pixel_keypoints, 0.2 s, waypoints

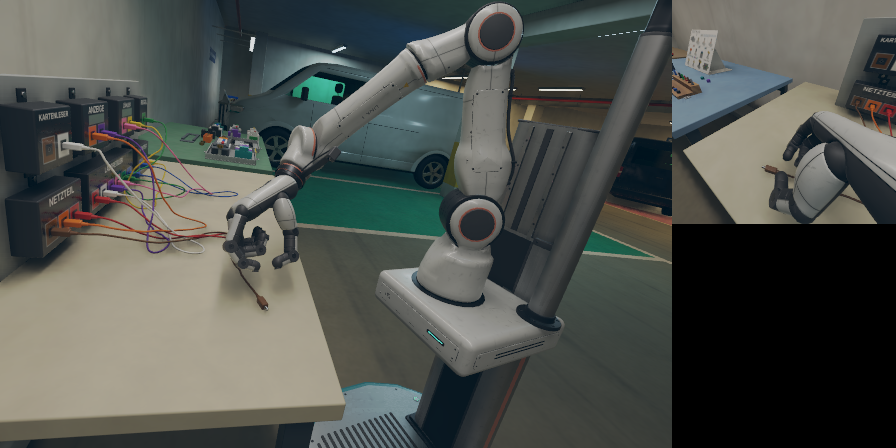R -127 87 648, 12 98 -13, -82 3 -57, 10, tips 25 44 155, 25 89 157, 9 62 105, -14 57 94, -31 55 84. Base. Camera 1210, 18 -93 -31

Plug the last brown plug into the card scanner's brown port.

R423481495436576492423577497t500500500i500500500m500501500r500500500l501500500 B500500500
